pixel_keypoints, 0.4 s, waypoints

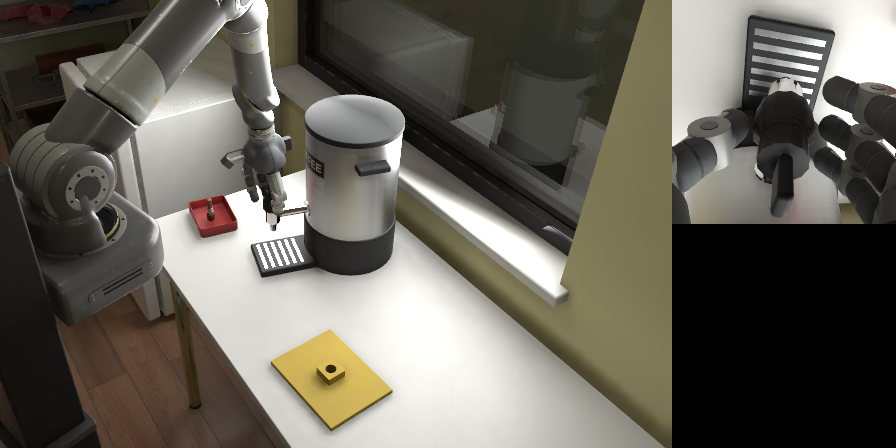R -154 -61 1664, 6 78 63, -43 -55 72, 52, tips 0 -38 176, 30 36 178, 0 37 178, -30 36 177. Camera 1163, 3 -79 -61

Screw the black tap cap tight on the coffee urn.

R432397501447464510423456491t500502500i500498500m500497500r500498500
